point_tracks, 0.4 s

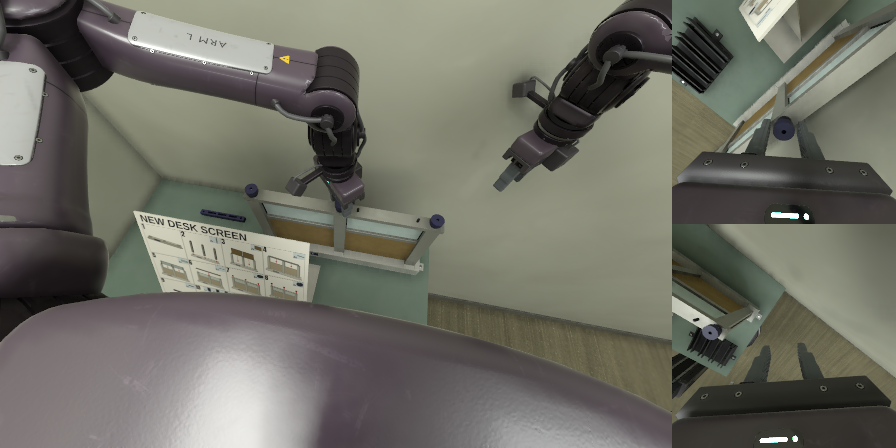R 352 -90 519, 1 48 88, 87 -44 23, 38. L 11 -46 573, 6 44 90, -53 -75 40, 38. Base. Camera 771, 0 -48 -88
0: (552.5, 131.6, 0.413)
1: (498.4, 184.3, 0.512)
2: (518.7, 172.9, 0.525)
10: (336.8, 168.7, 0.466)
11: (333.0, 193.5, 0.585)
12: (346.7, 211.9, 0.562)
base: (0.000, 0.000, 0.000)

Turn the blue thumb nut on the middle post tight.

0: (553.9, 132.1, 0.414)
1: (499.5, 184.6, 0.512)
2: (519.7, 173.2, 0.526)
10: (342.2, 166.0, 0.468)
11: (329.8, 196.4, 0.580)
12: (351.7, 208.1, 0.566)
